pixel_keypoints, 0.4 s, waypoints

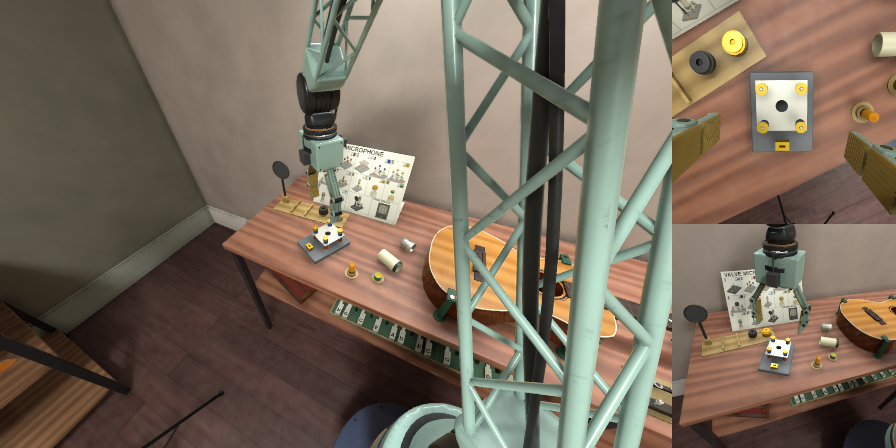R -40 -61 758, 1 74 67, 48 59 -65, 146. Base. Head -5 42. Camera 653, 0 -74 -67

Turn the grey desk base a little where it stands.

R486478627475497601500534629 B500500500
